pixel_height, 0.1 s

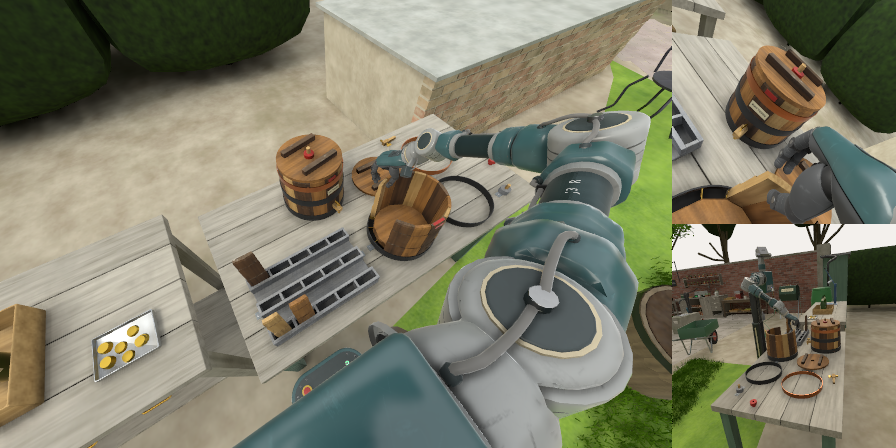R 158 618 559, -2 100 1, -80 -2 59, 27, tips 16 25 125, 24 67 126, 7 67 125, -10 40 58, -22 41 52. Base. Head -31 58. Camera 836, 0 85 53, 100 0 0

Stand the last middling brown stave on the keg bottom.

R375182240500483500505t499498500i500503500m499503500r500500504l501499505 B500500500
